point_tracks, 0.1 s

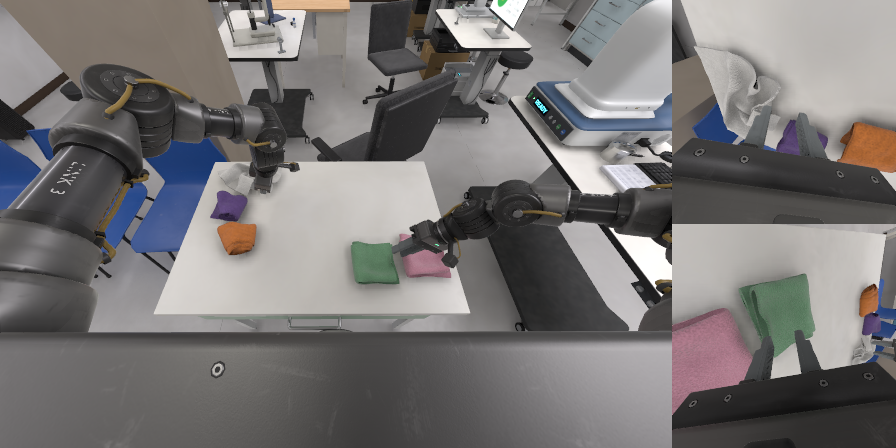R 185 77 645, -64 43 63, -76 -32 -56, 30. L -247 -134 772, -32 26 91, -7 95 -29, 35. Base. Camera 1471, 0 -53 -85
0: (438.3, 233.2, 0.568)
1: (404.3, 252.0, 0.658)
2: (393.9, 247.6, 0.631)
10: (264.7, 167.5, 0.663)
11: (262.2, 191.6, 0.764)
12: (264.7, 177.2, 0.780)
base: (0.000, 0.000, 0.000)

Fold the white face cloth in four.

0: (438.1, 233.2, 0.569)
1: (404.2, 252.0, 0.659)
2: (393.8, 247.6, 0.631)
10: (269.9, 169.9, 0.689)
11: (264.0, 191.3, 0.789)
12: (266.7, 177.1, 0.803)
